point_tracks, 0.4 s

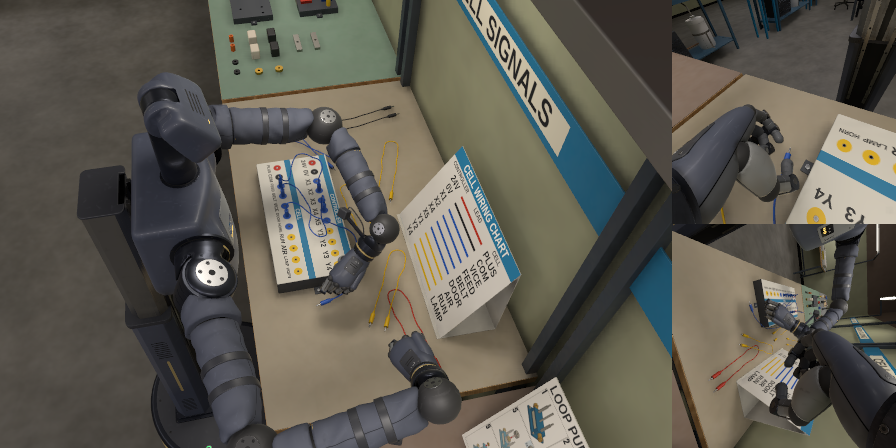R 163 273 1175, 39 19 90, -68 -60 42, 13, tips 17 27 106, 17 66 108, 6 44 74, -10 40 66, -21 39 60. L -22 149 1534, -41 37 83, 47 -70 54, 14, tips 18 -27 106, 17 -67 108, 7 -44 74, -10 -41 66, -21 -39 59. Base. Camera 1385, 1 -61 -79
0: (398.9, 360.7, 1.067)
1: (422.6, 365.4, 1.168)
2: (410.6, 354.0, 1.182)
3: (0.017, 0.027, 0.106)
4: (0.017, 0.066, 0.108)
5: (0.006, 0.044, 0.074)
6: (-0.010, 0.040, 0.066)
7: (-0.021, 0.039, 0.060)
10: (346.1, 265.6, 1.434)
11: (329.5, 275.2, 1.543)
12: (323.4, 284.9, 1.525)
13: (0.018, -0.027, 0.106)
14: (0.017, -0.067, 0.108)
15: (0.007, -0.044, 0.074)
16: (-0.010, -0.041, 0.066)
17: (-0.021, -0.039, 0.059)
base: (0.000, 0.000, 0.000)

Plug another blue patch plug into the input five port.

0: (398.8, 360.6, 1.067)
1: (422.5, 365.3, 1.168)
2: (410.5, 353.9, 1.182)
10: (346.4, 278.4, 1.477)
11: (327.9, 289.7, 1.581)
12: (324.1, 300.1, 1.561)
13: (0.018, -0.026, 0.107)
15: (0.007, -0.043, 0.074)
17: (-0.021, -0.040, 0.059)
